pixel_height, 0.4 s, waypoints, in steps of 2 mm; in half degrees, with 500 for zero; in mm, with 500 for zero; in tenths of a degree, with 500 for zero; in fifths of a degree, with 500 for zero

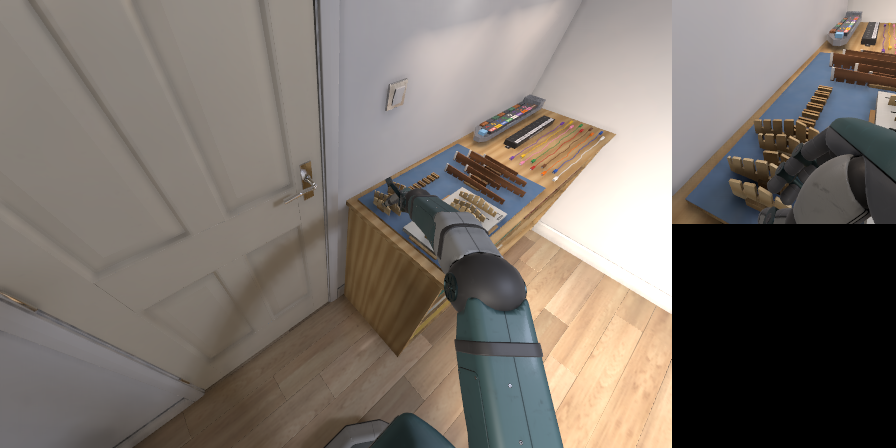R 185 645 672, -52 76 40, 72 13 68, 14, tips 15 33 124, 21 61 125, 4 61 125. Base. Head 52 49. Camera 1562, 0 75 66, 100 0 0

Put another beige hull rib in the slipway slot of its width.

R387201458500500500501t500500500i500500500m500500500 B523500500
